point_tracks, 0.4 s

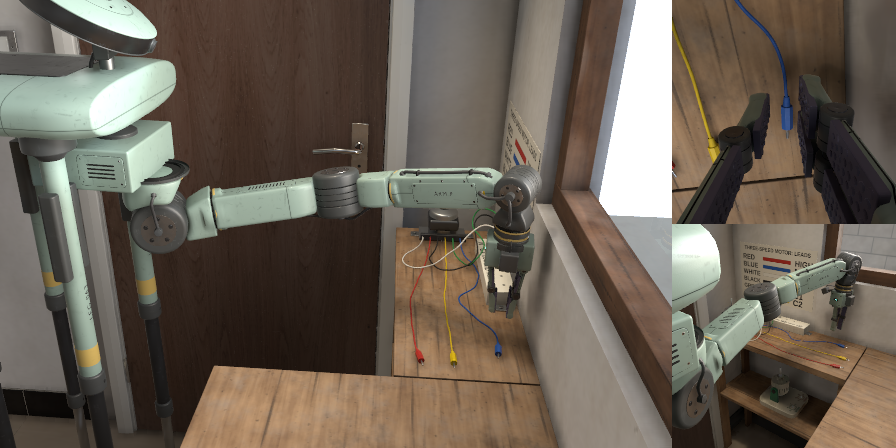R 319 153 1291, 0 88 48, 97 11 -21, 20. Base. Camera 769, 1 -91 -42
0: (508.2, 249.0, 1.233)
1: (490.1, 301.2, 1.295)
2: (511.3, 303.9, 1.286)
base: (0.000, 0.000, 0.000)

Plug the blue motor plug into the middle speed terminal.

0: (507.0, 269.6, 1.240)
1: (489.2, 324.5, 1.289)
2: (510.4, 327.0, 1.282)
